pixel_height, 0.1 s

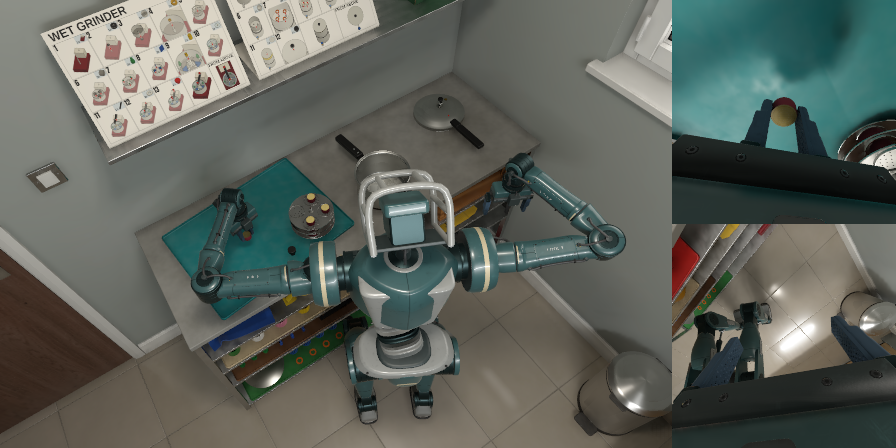R 447 1304 921, 0 100 0, 100 0 7, 110. L -413 1408 931, 0 100 0, 69 0 72, 29. Base. Camera 1498, -6 82 56, 100 7 0

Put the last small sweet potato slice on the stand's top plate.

R503208194 L258225102500500500498
